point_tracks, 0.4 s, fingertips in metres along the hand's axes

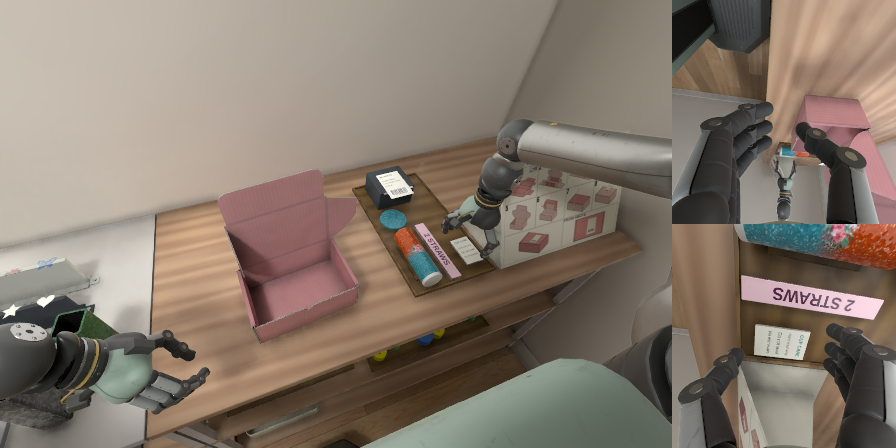R 352 40 814, 3 63 77, -55 -64 54, 95, tips 0 -57 145, 23 55 147, 0 55 147, -23 55 147. L -250 243 514, 45 41 79, -43 -67 60, 26, tips 0 23 145, 23 -21 147, 0 -21 146, -23 -21 147. Base. Head -20 48. Camera 1573, 0 -67 -75
0: (482.1, 207.8, 0.721)
1: (483.9, 252.8, 0.783)
2: (450.4, 224.3, 0.845)
3 thumb: (0.000, -0.057, 0.145)
4 index: (0.023, 0.055, 0.147)
5 middle: (0.000, 0.055, 0.147)
6 ring: (-0.023, 0.055, 0.147)
10: (114.0, 363.7, 0.419)
11: (185.3, 354.2, 0.527)
12: (189.1, 380.3, 0.500)
13 thumb: (0.000, 0.023, 0.145)
14 index: (0.023, -0.021, 0.147)
15 middle: (0.000, -0.021, 0.146)
16 ring: (-0.023, -0.021, 0.147)
base: (0.000, 0.000, 0.000)
head: (-0.348, 0.839)

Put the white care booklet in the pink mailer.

0: (479.7, 218.6, 0.757)
1: (478.9, 263.0, 0.814)
2: (453.9, 231.4, 0.884)
4 index: (0.023, 0.056, 0.147)
5 middle: (0.000, 0.056, 0.147)
6 ring: (-0.023, 0.056, 0.147)
10: (114.2, 363.8, 0.418)
11: (185.4, 354.3, 0.527)
12: (189.3, 380.4, 0.499)
